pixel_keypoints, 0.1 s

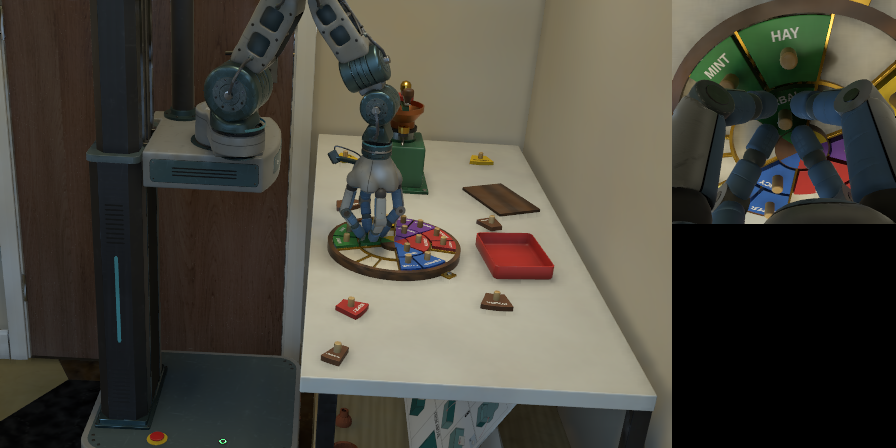R 70 11 1841, -5 92 40, 97 -5 24, 24, tips 0 -21 157, 21 0 157, 0 22 157, -20 0 157. Base. Camera 783, 6 -91 -40

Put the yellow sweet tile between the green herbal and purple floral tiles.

R538411502524494502543493502t500500500i500500500m500499500r499500500
